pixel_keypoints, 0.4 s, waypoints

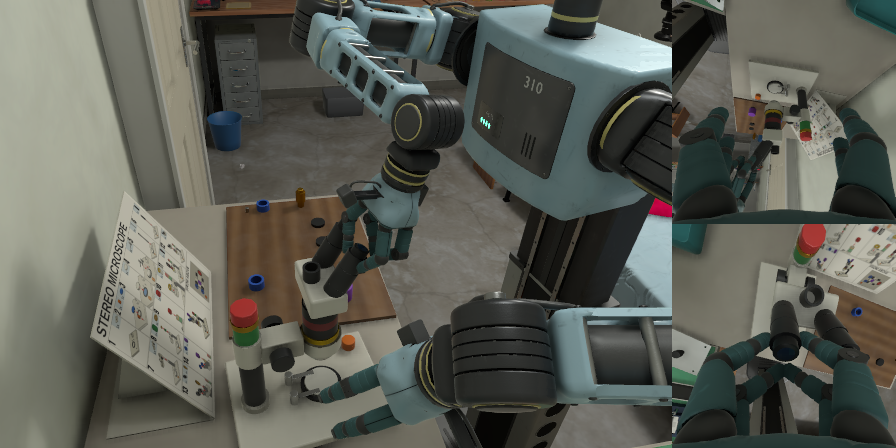R 45 45 738, -30 77 56, -47 -63 62, 24, tips 18 -19 130, 19 21 131, -19 5 126, -19 -5 125. L 58 178 546, -26 39 88, -89 26 -38, 112, tips 19 66 131, 19 -66 131, -19 -66 131, -19 66 131. Base. Camera 811, 1 -81 -59

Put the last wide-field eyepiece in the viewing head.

R560445500538561498522528501t500498500i500502500m500502500r500498500 B500500500
